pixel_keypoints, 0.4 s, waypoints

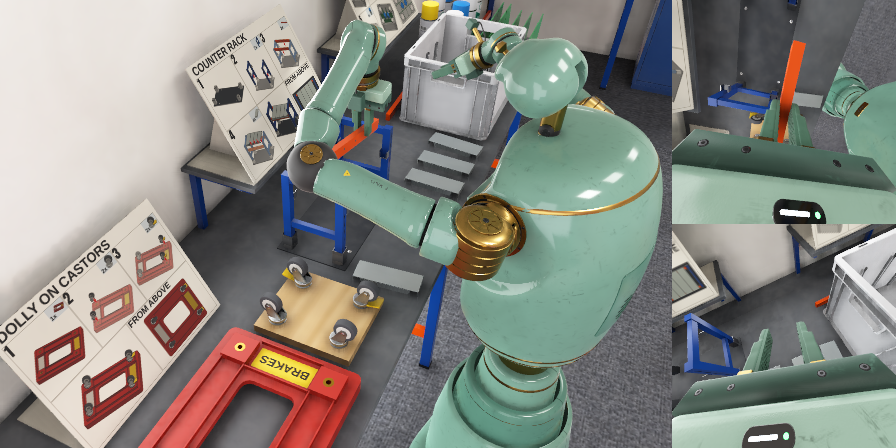R 287 -416 1690, -64 10 77, 64 -49 59, 36. L 59 -210 1362, 3 69 73, 91 29 -31, 13. Base. Camera 1074, 1 -76 -64

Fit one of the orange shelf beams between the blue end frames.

R639251500598277500609266500 L535306602538369598530366594 B500500500
